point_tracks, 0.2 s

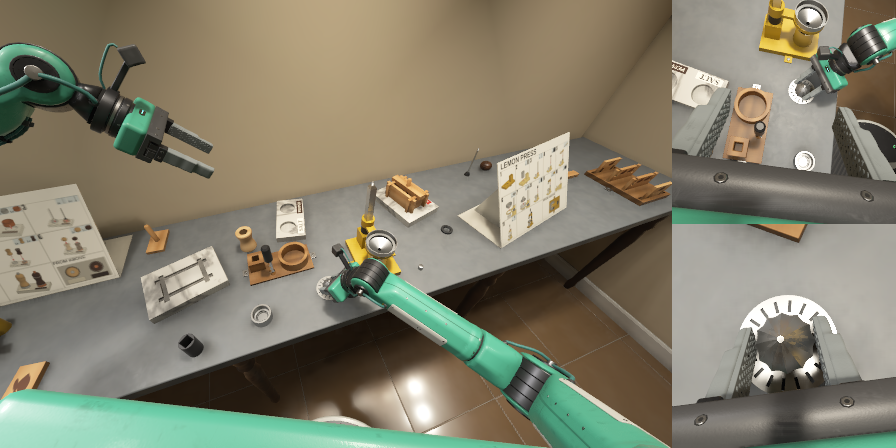R -20 183 769, -48 27 83, 63 -56 54, 45. L -244 -124 472, 68 31 67, 34 67 -66, 81. Base. Camera 700, 0 -70 -72
0: (349.3, 280.0, 0.669)
1: (321.5, 290.8, 0.752)
2: (335.1, 276.1, 0.787)
10: (124.9, 119.2, 0.392)
11: (204.2, 171.3, 0.438)
12: (204.0, 144.2, 0.505)
base: (0.000, 0.000, 0.000)

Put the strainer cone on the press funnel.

0: (349.9, 276.2, 0.656)
1: (322.6, 286.4, 0.741)
2: (334.4, 273.9, 0.771)
10: (124.9, 119.1, 0.391)
11: (204.2, 171.3, 0.438)
12: (204.0, 144.2, 0.505)
